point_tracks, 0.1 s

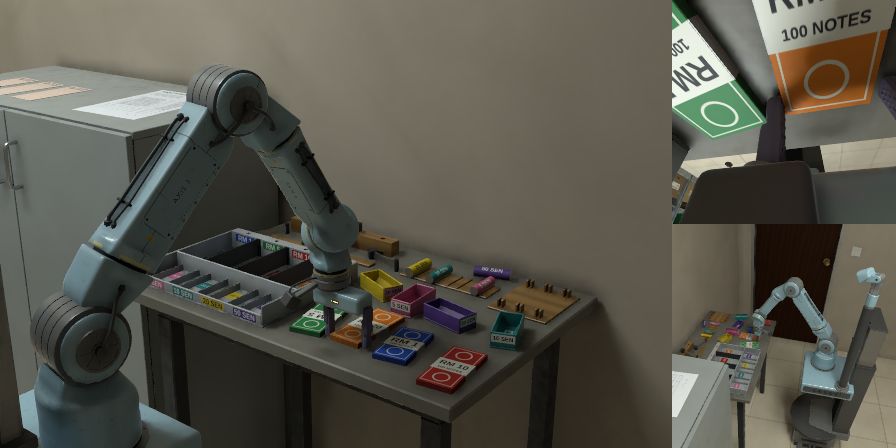R -6 191 1632, 2 94 34, 78 20 -60, 72. Base. Camera 724, -1 -95 -32
0: (329.9, 267.0, 1.591)
1: (312.3, 321.6, 1.659)
2: (351.6, 335.0, 1.605)
base: (0.000, 0.000, 0.000)

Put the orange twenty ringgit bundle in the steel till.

0: (329.6, 267.3, 1.590)
1: (320.7, 324.5, 1.647)
2: (342.8, 332.1, 1.617)
